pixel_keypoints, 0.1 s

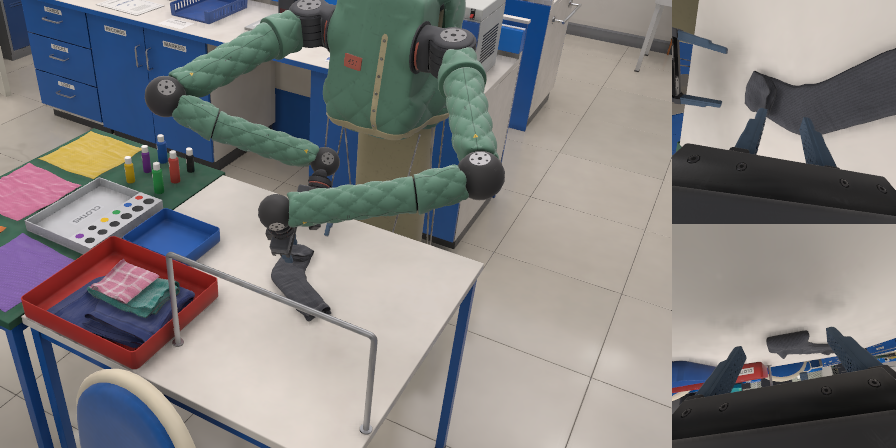R -81 12 2130, -23 95 -20, 96 19 -21, 105. L -121 70 1945, 12 48 87, -19 87 -45, 44. Base. Camera 1242, 4 -83 -56

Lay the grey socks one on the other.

R483447501454498502493511501 L441512514448553517454525513 B500500500
